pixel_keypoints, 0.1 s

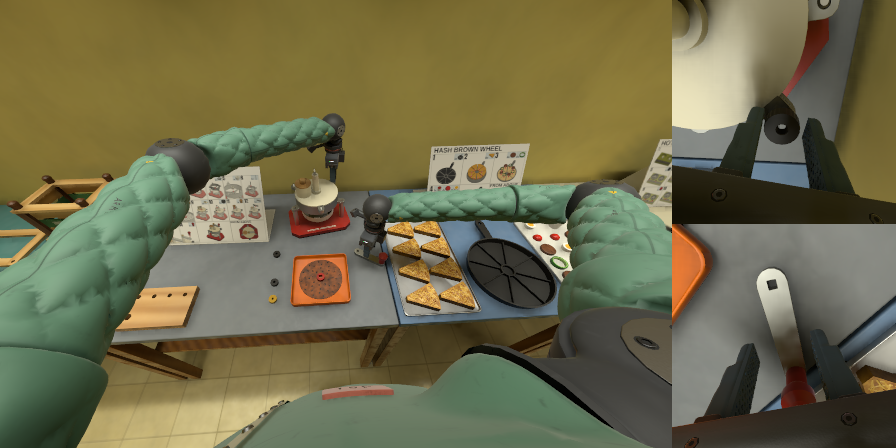R 125 93 830, 0 67 74, 52 -64 57, 45. L -11 -202 944, 0 67 74, 11 -74 67, 34. Base. Head -14 47. Camera 739, 0 -67 -74

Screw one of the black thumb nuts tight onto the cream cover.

R536504500 L496388500494422499499433501 B500500500
